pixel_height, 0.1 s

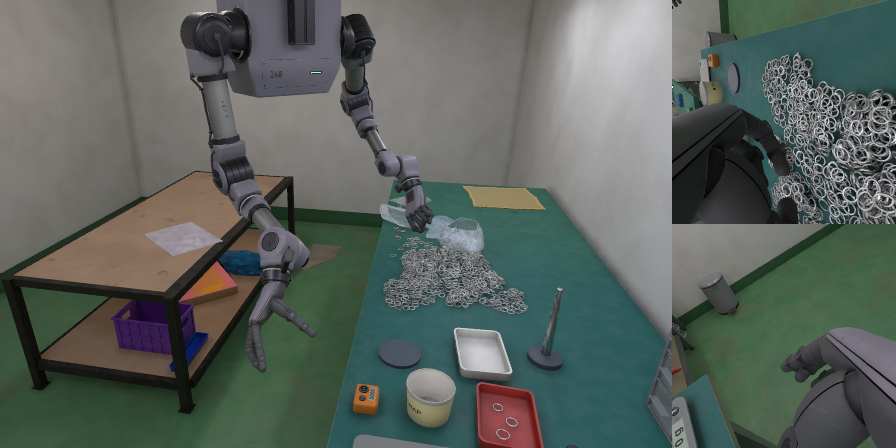R -94 575 749, 57 66 -50, -81 32 -50, 96, tips 15 -12 123, 26 105 124, 5 106 125, -16 106 122, -40 102 103. L 315 576 1396, 69 70 -16, 49 -29 82, 9, tips 15 -29 109, 22 -63 110, 5 -44 74, -11 -40 66, -27 -38 59. Base. Camera 723, 0 38 93, 100 -1 0

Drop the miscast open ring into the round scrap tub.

R285347148500500500500 L428226147t500500500i500500500m500500500r500500499l500500499 B457530560
